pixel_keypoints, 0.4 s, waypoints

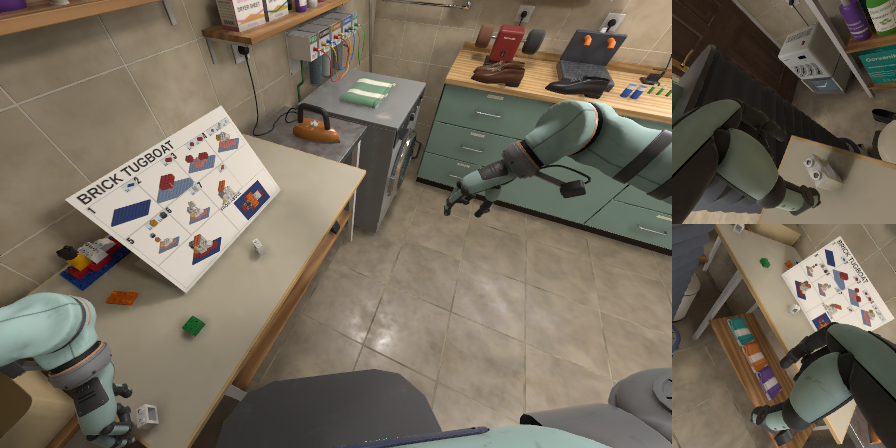R 256 -24 514, -1 65 76, -100 -6 4, 32, tips 12 9 104, 13 69 105, 5 37 62. L -343 315 421, 0 64 77, -53 -65 54, 39, tips 12 -4 104, 13 -75 105, 5 -36 62. Base. Camera 1502, 0 -64 -77

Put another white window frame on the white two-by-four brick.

R653407500636482500614480500t500499500i500499500m500500500 L236774507292756505295812506t500500500i499500500m500500500 B500500500
